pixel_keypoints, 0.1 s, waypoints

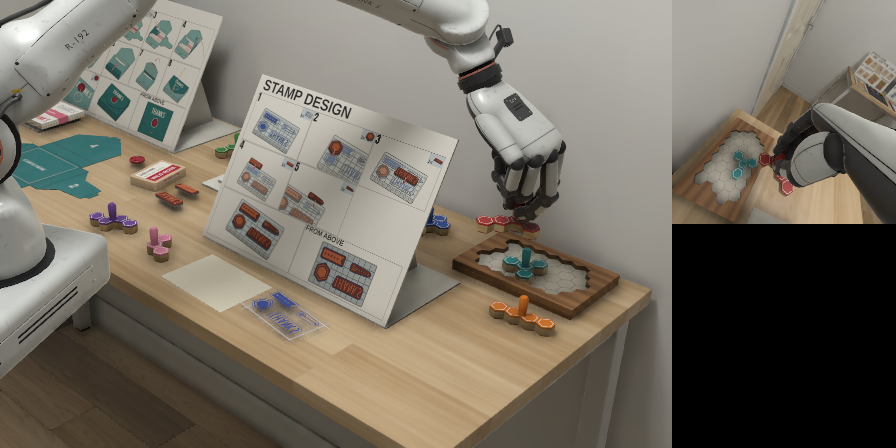R 277 -34 1469, -2 81 58, 73 41 -54, 5, tips 21 55 177, 34 82 178, 9 80 178, -14 58 86, -31 57 78. Base. Camera 802, 2 -89 -46

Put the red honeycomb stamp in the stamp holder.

R693348549677443544688449547t500503499i500498500m500499500r500500500l501500500
